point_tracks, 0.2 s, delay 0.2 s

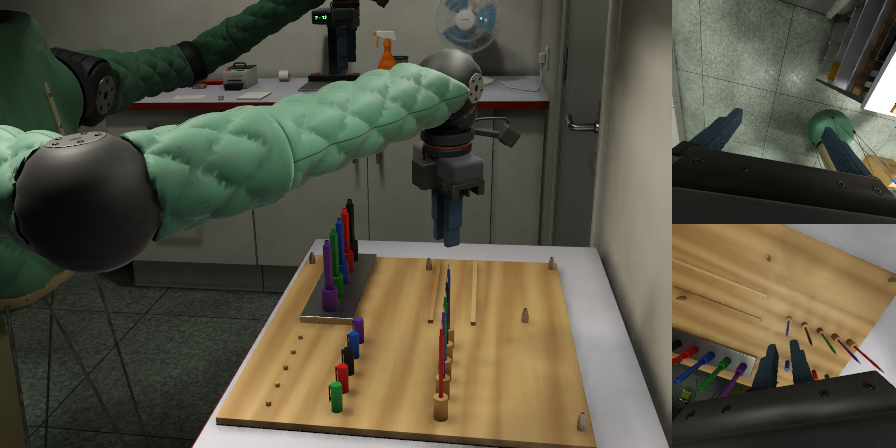R 152 13 1039, 5 91 41, 39 36 -85, 18. L 27 -388 1786, 4 94 34, -18 34 -92, 110. Base. Camera 555, -4 -94 -34
0: (446.1, 149.8, 0.991)
1: (438.6, 227.8, 1.056)
2: (452.6, 237.9, 1.023)
10: (345.0, 6.6, 1.746)
11: (342.0, 63.1, 1.726)
12: (350.9, 55.6, 1.846)
base: (0.000, 0.000, 0.000)

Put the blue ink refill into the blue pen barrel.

0: (449.0, 165.0, 1.007)
1: (441.7, 244.2, 1.064)
2: (454.4, 253.3, 1.030)
10: (344.8, 6.5, 1.745)
11: (341.9, 63.0, 1.725)
12: (350.8, 55.5, 1.845)
